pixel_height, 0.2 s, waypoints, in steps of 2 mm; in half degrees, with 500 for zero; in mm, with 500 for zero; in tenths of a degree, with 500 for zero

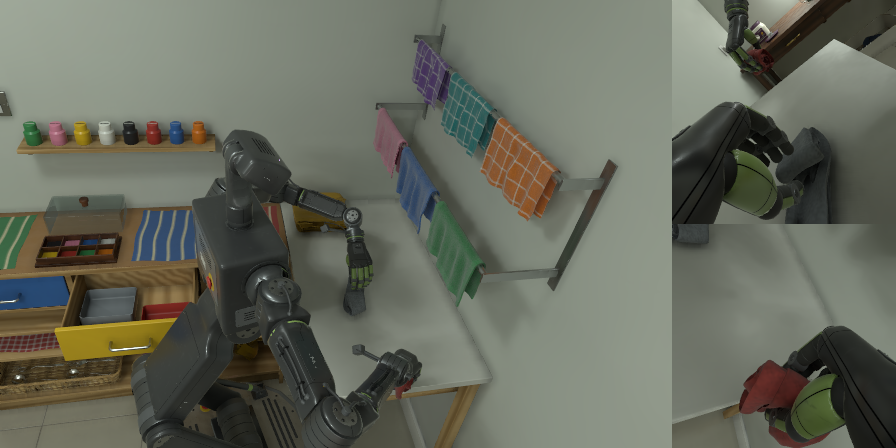R 275 1138 821, 5 100 7, 51 -9 85, 14, tips 14 26 125, 22 54 126, 4 56 126, -13 49 122, -28 50 109. L 170 1151 1194, 6 95 -30, -18 31 93, 28, tips 15 -25 124, 21 -68 125, 4 -68 125, -13 -69 122, -28 -71 109. Base. Camera 1383, 6 60 79, 100 -10 0

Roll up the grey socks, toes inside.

R395376123500500500487t501504499i500498499m500499499r501500500l500501500 L353282119514498504503t500501500i500499500m500499500r500499500l500499500 B499500500
